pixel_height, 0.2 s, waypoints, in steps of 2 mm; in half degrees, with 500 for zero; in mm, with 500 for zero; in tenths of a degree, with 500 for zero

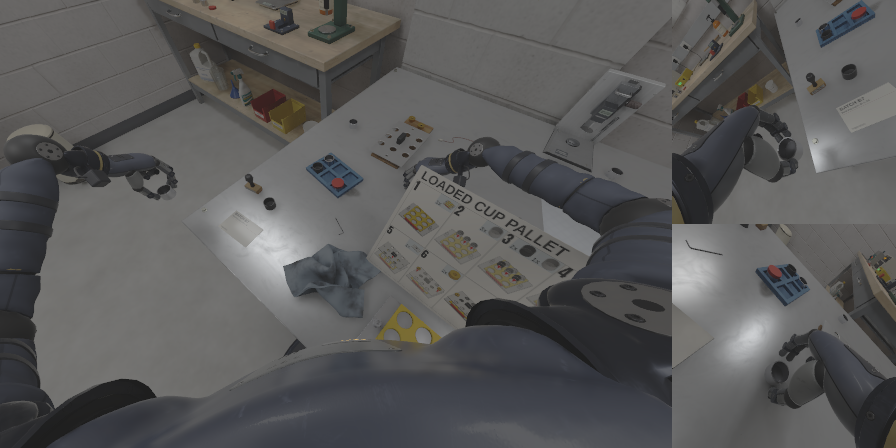R 275 587 490, 0 100 0, -85 0 53, 53, tips 15 12 125, 24 81 125, 6 81 125, -10 40 66, -22 39 60. L -473 478 400, 0 100 1, -47 1 -88, 33, tips 15 -20 124, 24 -69 125, 6 -68 125, -10 -40 63, -22 -39 57. Base. Camera 1357, 0 86 51, 100 0 0

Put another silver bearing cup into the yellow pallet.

R417188384501499499501t500500500m500500500r500500499l500500500 L163188440500499501485t500496499i500501501m500503500r501500501l500500500 B500500500
